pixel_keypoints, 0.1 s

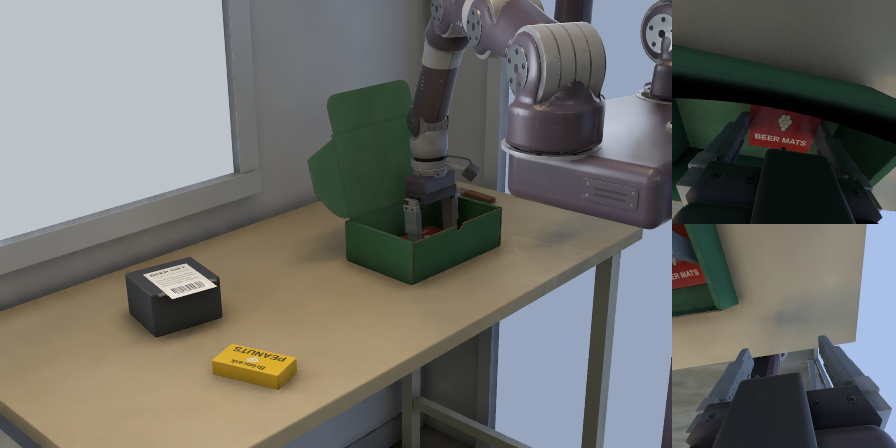R 425 -106 1681, 1 93 36, 70 -27 66, 94. L 187 20 1708, 7 95 30, 72 -26 64, 94. Base. Camera 1426, -3 -94 -35

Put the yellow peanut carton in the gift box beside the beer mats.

R726323500705426500736406500 L592422499 B500500500
